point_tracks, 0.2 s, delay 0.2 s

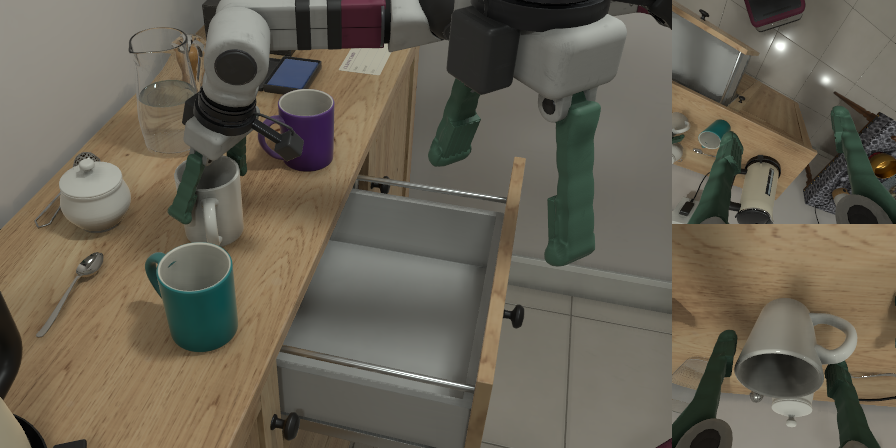R -158 -46 926, -26 65 72, -49 55 -68, 100. L 105 -21 460, 0 78 63, 49 55 -68, 100. Camera 1421, 0 -78 -63
0: (223.5, 113.9, 0.840)
1: (236.7, 162.5, 0.966)
2: (178.0, 212.0, 0.885)
10: (537.4, 2.9, 0.385)
11: (573.3, 244.0, 0.420)
12: (447.5, 143.5, 0.501)

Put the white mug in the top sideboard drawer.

0: (222.6, 123.9, 0.849)
1: (229.5, 176.4, 0.966)
2: (185.5, 213.6, 0.905)
10: (537.4, 3.3, 0.385)
11: (573.3, 244.4, 0.420)
12: (447.4, 143.8, 0.501)
